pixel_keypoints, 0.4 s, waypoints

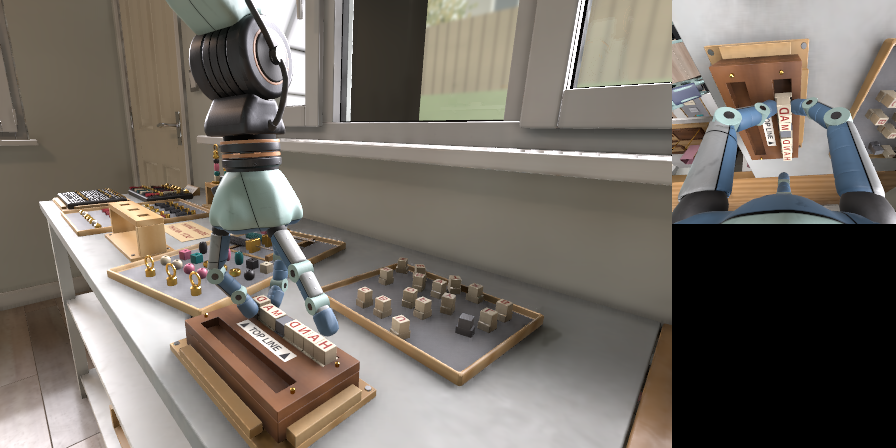R -79 89 397, 5 98 21, 98 -8 16, 81, tips 0 -17 146, 15 8 147, -97 56 127. Base. Camera 1003, 2 -97 -25

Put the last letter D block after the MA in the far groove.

R419458499380625497477608500t500496500i503503500m500500499 B500500500
